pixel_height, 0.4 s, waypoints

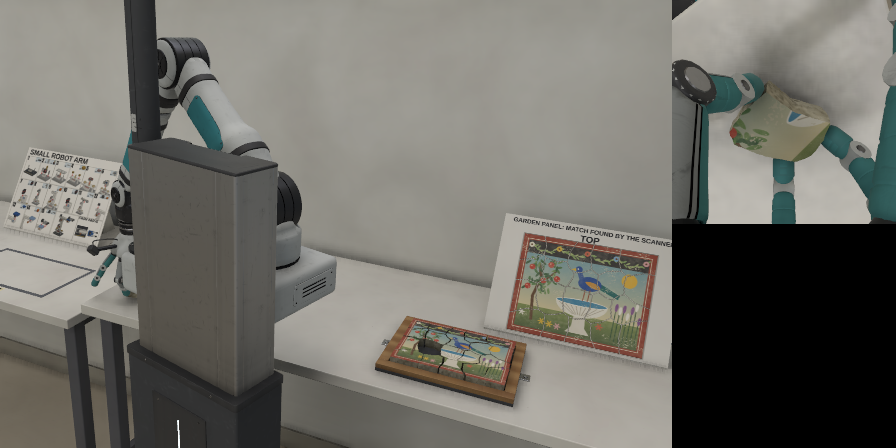R -485 710 1454, 0 100 0, 28 0 96, 57, tips 0 -36 147, 97 -31 142, 22 30 146, -22 30 147, -91 -30 144. Base. Camera 746, 2 33 94, 100 -5 0

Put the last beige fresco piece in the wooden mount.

R154272075500510500485t500509497i495502503m495493497r505494498l502501500 B500500500
